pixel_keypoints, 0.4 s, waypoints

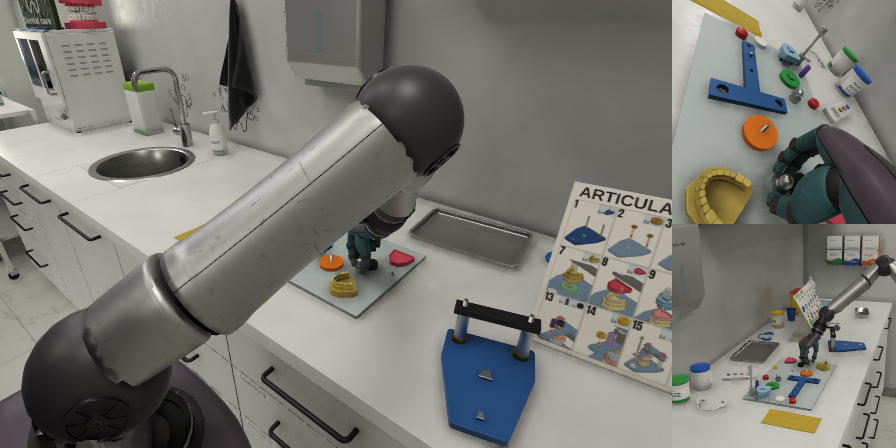R 54 91 901, 0 87 49, -30 -47 83, 20, tips 15 29 124, 23 63 125, 6 64 126, -10 40 61, -21 40 55. Base. Camera 549, -1 -88 -48

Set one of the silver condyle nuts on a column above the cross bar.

R564453378563539392557530381t500507499i499497499m500495499r500500497l500501497 B500500500
